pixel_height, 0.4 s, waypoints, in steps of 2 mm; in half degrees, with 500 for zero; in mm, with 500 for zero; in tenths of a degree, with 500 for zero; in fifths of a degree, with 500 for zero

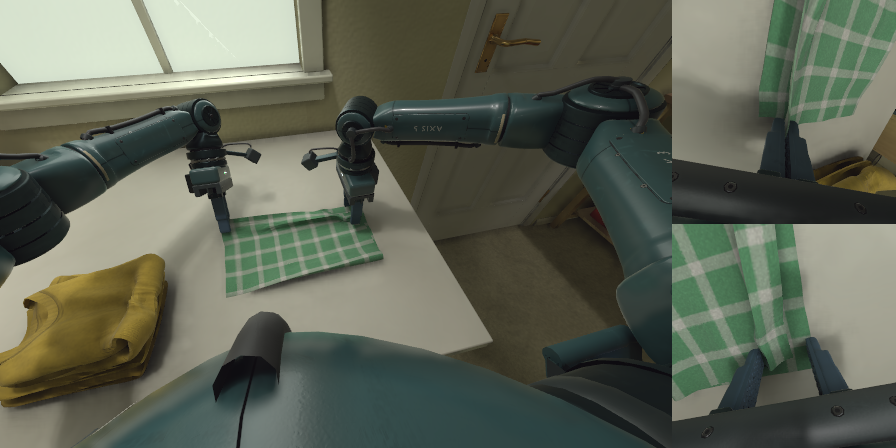R 35 410 406, 0 100 2, -23 -2 97, 46. L -230 403 352, 12 84 -52, 20 -54 -82, 2. Base. Head -14 48. Camera 1227, 0 75 66, 100 0 0

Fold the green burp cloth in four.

R351209408500500500500 L224225412500500500514 B500500500
